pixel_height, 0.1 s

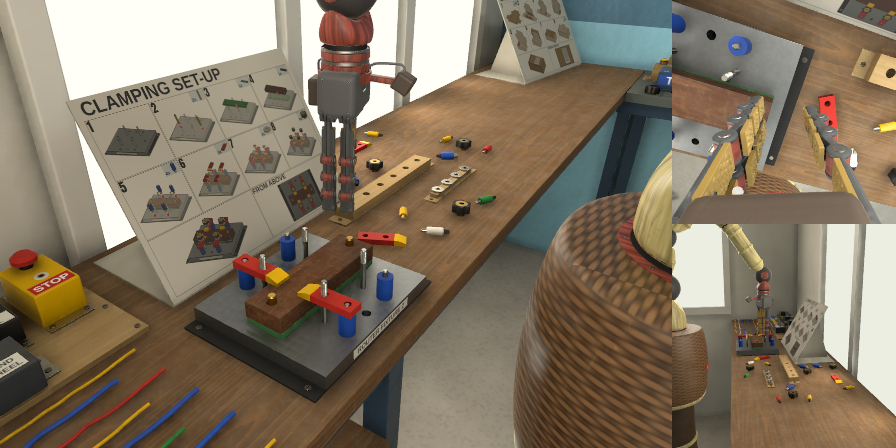R 8 339 711, -2 100 0, 27 1 96, 40. Base. Camera 460, 0 49 87, 100 1 0

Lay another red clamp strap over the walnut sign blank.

R368192098501487499500 B500500500
